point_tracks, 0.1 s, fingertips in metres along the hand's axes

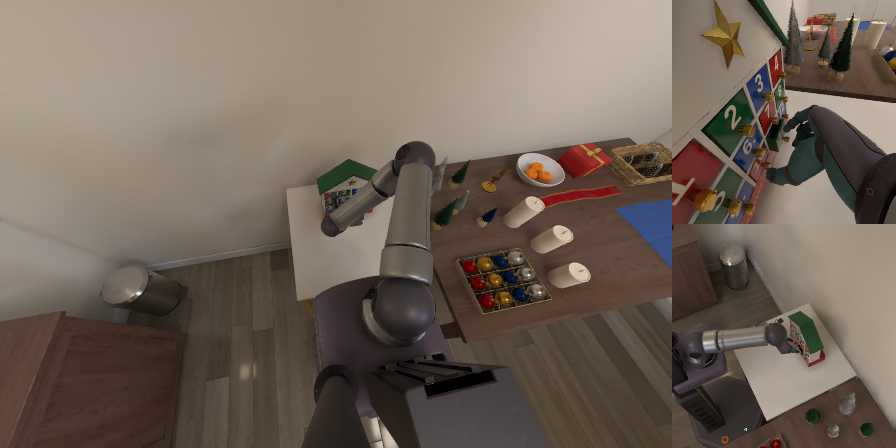R 69 -61 1000, -12 -17 98, 98 -17 9, 44, tips 15 6 125, 15 86 125, 7 44 73, -10 40 63, -21 39 59. Base. Camera 935, 0 -50 -87
0: (356.1, 212.6, 0.882)
1: (343.4, 210.5, 0.997)
2: (357.3, 208.2, 1.003)
3 thumb: (0.015, 0.006, 0.125)
4 index: (0.015, 0.086, 0.125)
5 middle: (0.007, 0.044, 0.073)
6 ring: (-0.010, 0.040, 0.063)
7 little: (-0.021, 0.039, 0.059)
base: (0.000, 0.000, 0.000)

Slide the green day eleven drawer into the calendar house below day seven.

0: (354.8, 208.7, 0.892)
1: (342.2, 207.0, 1.007)
2: (356.1, 204.8, 1.013)
4 index: (0.015, 0.087, 0.126)
6 ring: (-0.010, 0.040, 0.065)
